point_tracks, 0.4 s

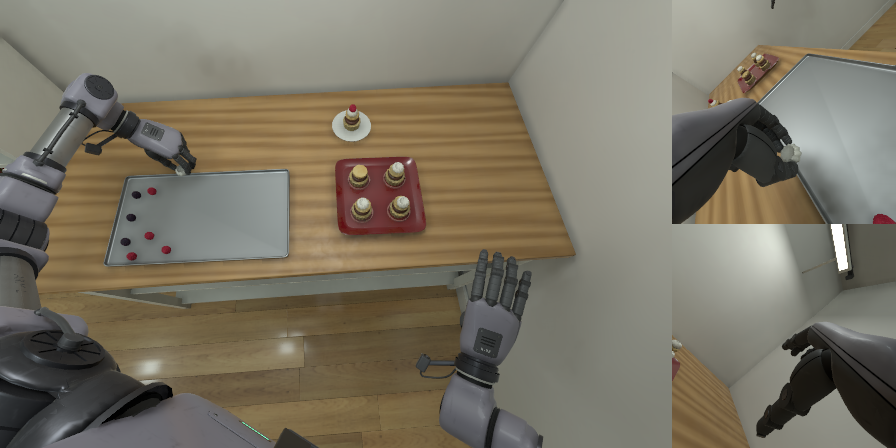R 272 104 519, 44 -57 69, -7 -79 -61, 96, tips 15 -12 123, 26 105 124, 5 106 125, -16 106 122, -40 102 103. L -419 -152 754, -1 36 93, -99 -14 4, 23, tips 15 -26 125, 22 -66 126, 5 -63 125, -11 -40 62, -27 -38 56. Base. Camera 1525, 0 -36 -93
0: (475.3, 333.9, 0.436)
1: (474.0, 298.5, 0.555)
2: (489.7, 256.8, 0.484)
3: (0.015, -0.012, 0.123)
4: (0.026, 0.105, 0.124)
5: (0.005, 0.106, 0.125)
6: (-0.016, 0.106, 0.122)
7: (-0.040, 0.102, 0.103)
10: (153.3, 137.8, 0.642)
11: (172.0, 165.6, 0.755)
12: (187.5, 167.8, 0.753)
13: (0.015, -0.026, 0.125)
14: (0.022, -0.066, 0.126)
15: (0.005, -0.063, 0.125)
16: (-0.011, -0.040, 0.062)
17: (-0.027, -0.038, 0.056)
base: (0.000, 0.000, 0.000)

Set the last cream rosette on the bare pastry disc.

0: (475.8, 333.9, 0.436)
1: (474.4, 298.6, 0.554)
2: (490.3, 256.9, 0.483)
10: (193.4, 131.8, 0.622)
11: (209.7, 161.7, 0.735)
12: (220.1, 163.0, 0.733)
13: (0.016, -0.031, 0.123)
14: (0.022, -0.063, 0.125)
15: (0.005, -0.062, 0.125)
16: (-0.011, -0.041, 0.061)
17: (-0.027, -0.039, 0.055)
